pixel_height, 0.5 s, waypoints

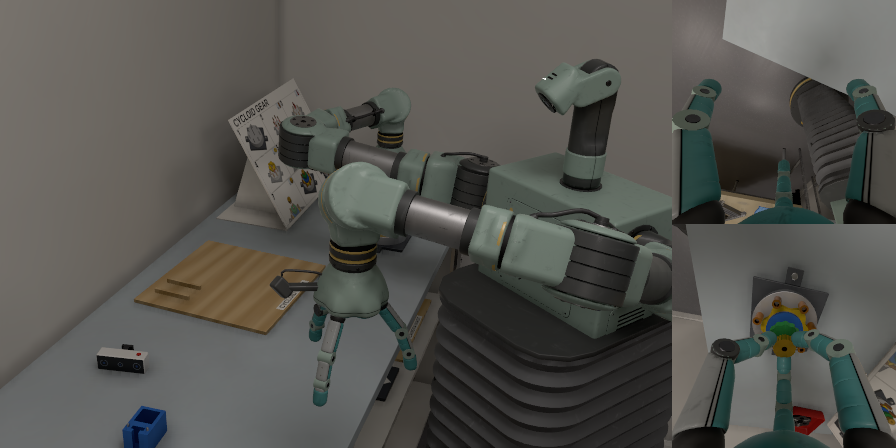R 142 751 1733, 1 100 0, -80 1 61, 21, tips 0 -18 146, 16 9 146, -17 10 146. L 35 611 881, 0 100 0, -56 0 83, 142, tips 0 82 147, 71 -41 147, -71 -41 147. Base. Camera 842, 1 42 91, 100 -3 0

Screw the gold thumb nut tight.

R386203091501647499485t500509496i489493494m508494495 L348361231500500500500 B500500500
